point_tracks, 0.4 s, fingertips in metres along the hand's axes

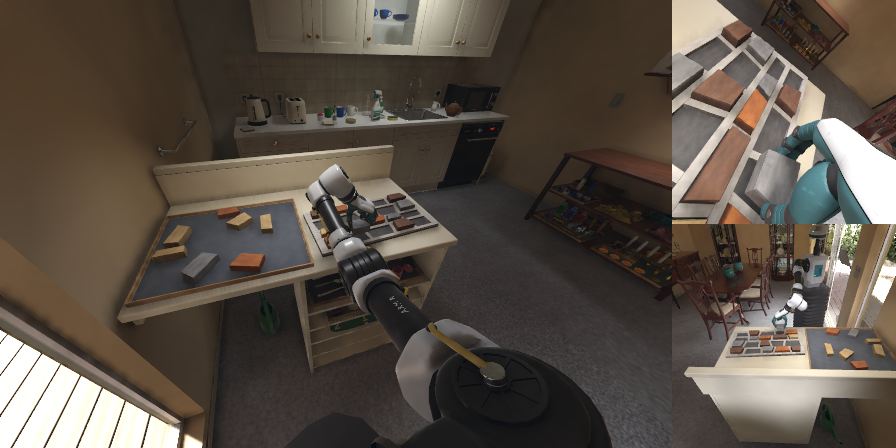R 88 -3 823, -2 79 61, 95 -17 26, 54, tips 15 12 124, 23 79 125, 6 82 126, -10 43 56, -22 42 51. Base. Head -38 36. Camera 1463, 2 -79 -61
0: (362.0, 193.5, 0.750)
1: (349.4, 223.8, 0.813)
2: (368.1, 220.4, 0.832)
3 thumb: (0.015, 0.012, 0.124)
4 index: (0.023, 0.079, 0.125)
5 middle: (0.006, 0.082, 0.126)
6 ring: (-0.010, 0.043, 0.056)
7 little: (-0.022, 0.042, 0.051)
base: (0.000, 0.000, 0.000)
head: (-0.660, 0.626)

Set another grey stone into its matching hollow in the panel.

0: (361.7, 193.5, 0.753)
1: (351.2, 223.3, 0.818)
2: (366.0, 220.6, 0.833)
3 thumb: (0.016, 0.041, 0.119)
4 index: (0.022, 0.066, 0.123)
5 middle: (0.006, 0.065, 0.122)
6 ring: (-0.011, 0.042, 0.056)
7 little: (-0.021, 0.042, 0.051)
head: (-0.658, 0.626)
